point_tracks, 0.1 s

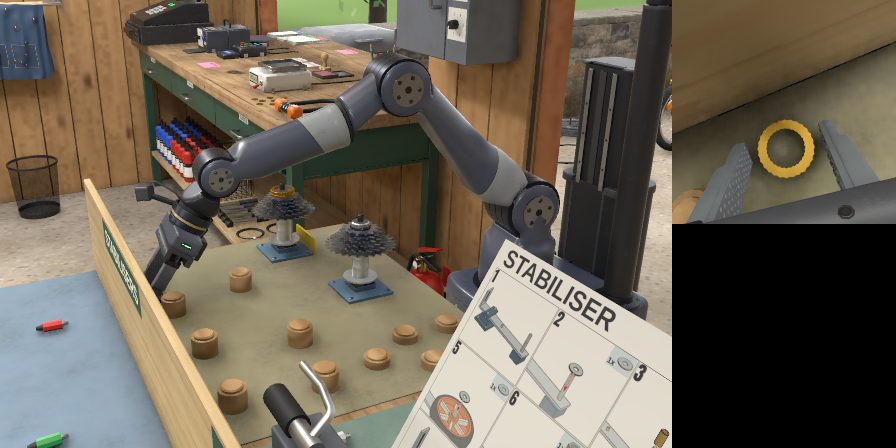R -310 104 1242, -52 84 14, -33 -35 88, 57. Base. Camera 1457, -1 -93 -37
0: (184.4, 225.0, 1.225)
1: (151.5, 295.8, 1.208)
2: (146.3, 276.0, 1.276)
base: (0.000, 0.000, 0.000)

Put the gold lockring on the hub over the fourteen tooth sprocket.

0: (184.3, 224.8, 1.225)
1: (151.5, 295.5, 1.208)
2: (146.3, 275.9, 1.276)
